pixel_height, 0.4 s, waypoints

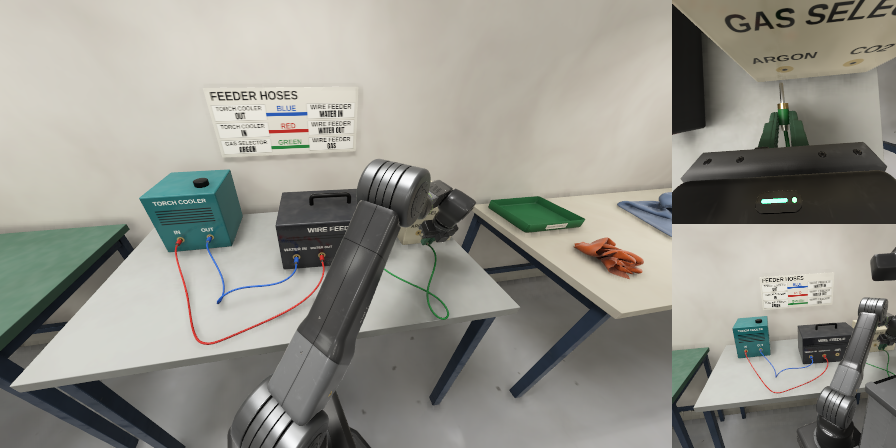R 343 524 671, -6 91 41, 99 0 15, 15. Base. Camera 600, 0 55 83, 100 0 0

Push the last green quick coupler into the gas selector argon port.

R424238067500500500485 B500500500
